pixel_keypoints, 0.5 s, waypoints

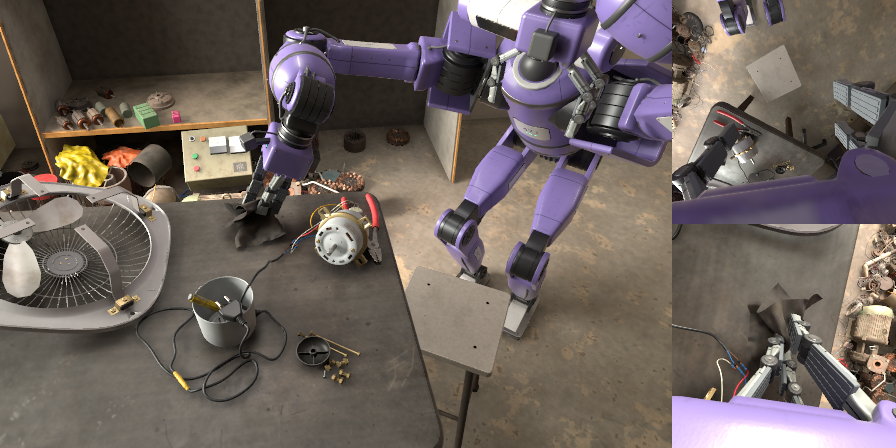R -145 -39 1022, -41 71 57, -12 -67 74, 2. L 322 -180 835, 0 74 67, 78 41 -46, 128. Camera 1433, 0 -74 -67

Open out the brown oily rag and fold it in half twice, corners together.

R374366402384456418385441424 L715226500
